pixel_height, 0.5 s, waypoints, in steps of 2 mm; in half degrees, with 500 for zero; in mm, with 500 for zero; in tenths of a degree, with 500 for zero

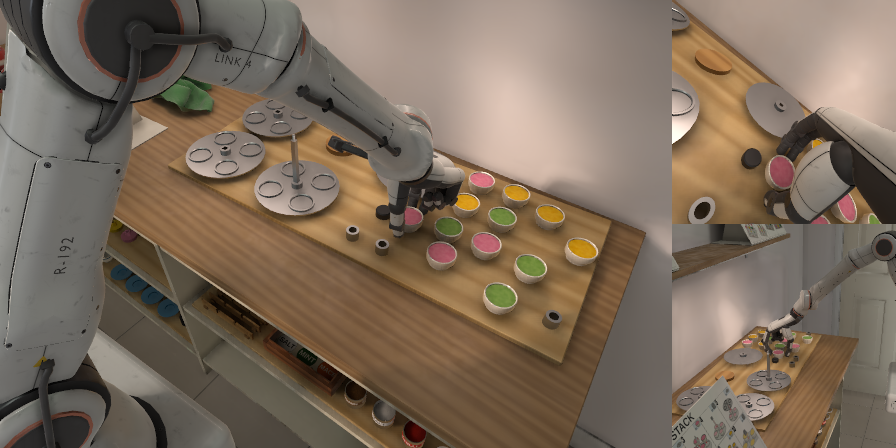R 147 625 656, 0 100 0, 55 -1 84, 61, tips 21 25 176, 33 107 178, 9 108 177, -14 57 94, -30 56 84. Base. Camera 1514, 1 70 71, 100 -1 0

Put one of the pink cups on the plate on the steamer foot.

R408215444500500500491t500505500i500496500m500496500r500500500l500500500 B500500500
